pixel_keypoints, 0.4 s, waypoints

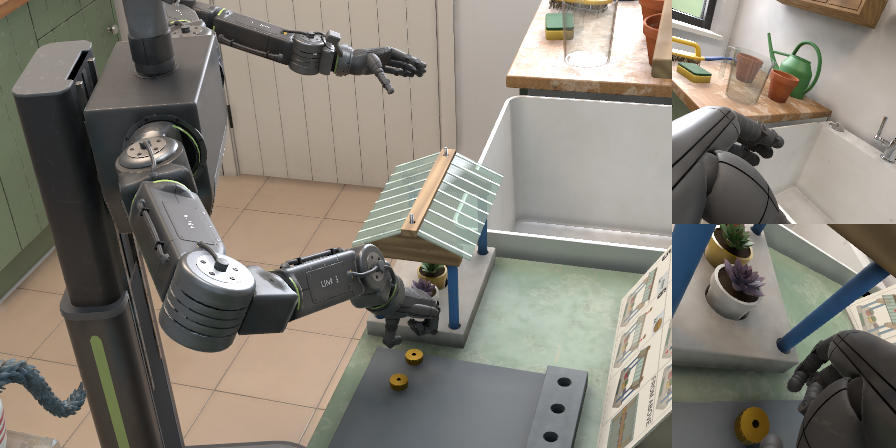R 116 175 1555, 8 84 54, 85 -34 40, 23, tips 13 15 90, 13 64 91, 5 36 62, -8 34 55, -18 32 50. L 137 -288 2001, 73 62 -29, -67 54 -52, 81, tips 13 10 103, 18 -89 104, 3 -90 105, -11 -90 102, -24 -88 86. Base. Camera 1043, -8 -84 -53

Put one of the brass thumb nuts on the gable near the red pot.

R571574500552684495596654505t500479514i505523513m499531542r500500499l500500500 L524229500
